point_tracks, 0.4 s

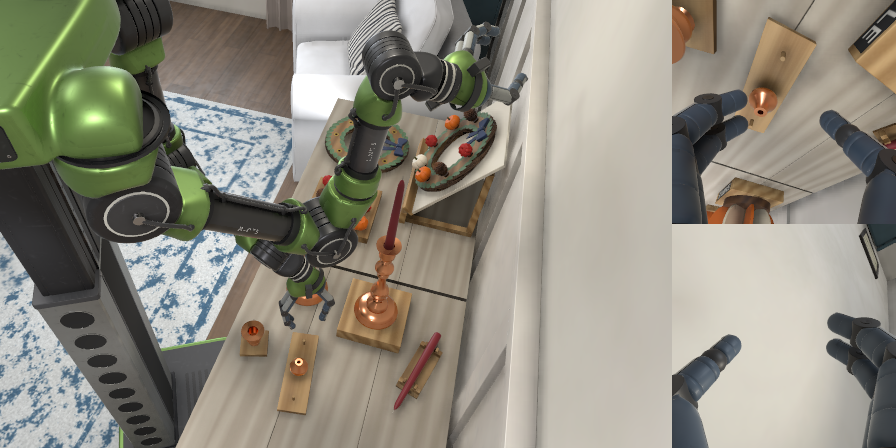R 273 -271 873, 69 -47 55, -59 -81 4, 70, tips 0 -44 145, 12 43 147, -12 43 147. L -71 228 1296, -2 82 57, 97 -12 19, 58, tips 0 38 145, 12 -37 146, -12 -37 147. Base. Camera 1279, 5 -65 -76
0: (461.0, 81.0, 0.807)
1: (518.7, 79.1, 0.871)
2: (485.8, 35.2, 0.875)
3: (0.000, -0.044, 0.145)
4: (0.012, 0.043, 0.147)
5: (-0.012, 0.043, 0.147)
10: (305.0, 279.5, 1.227)
11: (321.7, 314.6, 1.304)
12: (289.9, 319.4, 1.289)
13: (0.000, 0.038, 0.145)
14: (0.012, -0.037, 0.146)
15: (-0.012, -0.037, 0.147)
base: (0.000, 0.000, 0.000)

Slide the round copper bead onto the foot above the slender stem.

0: (461.2, 81.2, 0.807)
1: (518.9, 79.3, 0.871)
2: (485.8, 35.3, 0.875)
3: (0.000, -0.045, 0.145)
10: (297.2, 311.4, 1.239)
11: (314.9, 351.7, 1.294)
12: (282.4, 354.4, 1.285)
13: (0.000, 0.039, 0.145)
14: (0.012, -0.038, 0.146)
15: (-0.012, -0.038, 0.147)
